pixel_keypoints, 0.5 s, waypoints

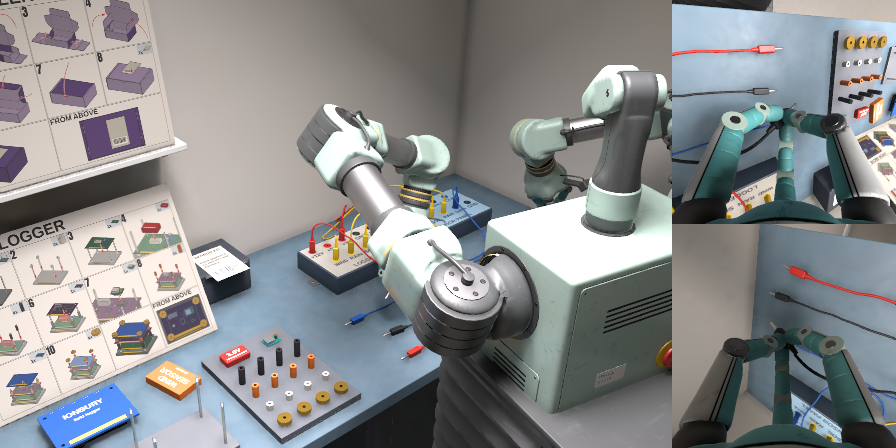R 484 -32 1693, 38 58 72, -83 56 -3, 4, tips 0 -6 143, 11 3 146, -11 4 146. L 110 110 1443, -23 97 9, -34 1 -94, 4, tips 0 7 143, 11 -3 144, -12 -3 145. Base. Camera 910, 0 -87 -49

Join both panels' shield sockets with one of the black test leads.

R660358530655419528648418530t500504497i483494490m516494491 L551405549545485586546478580t499500500i483501491m519504489 B500500500
